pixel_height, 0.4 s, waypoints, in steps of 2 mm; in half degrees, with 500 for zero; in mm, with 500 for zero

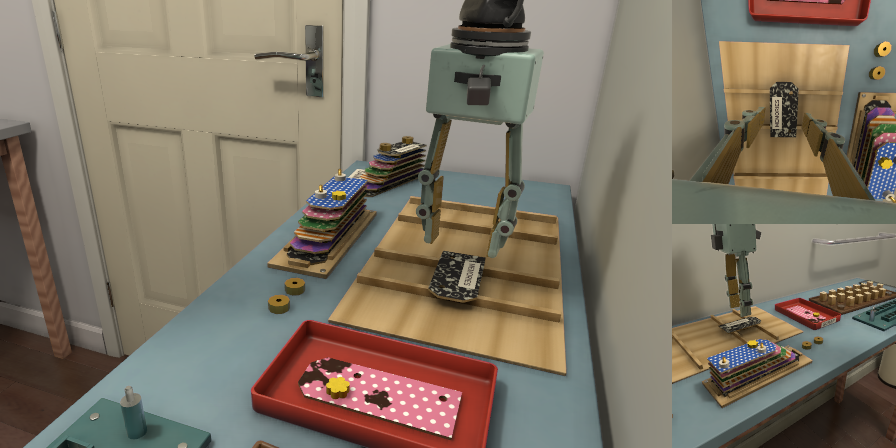R 179 297 644, -1 100 1, -89 -1 46, 75. Camera 1302, 0 41 91, 100 -1 0

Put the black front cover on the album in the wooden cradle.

R459261478499486498500
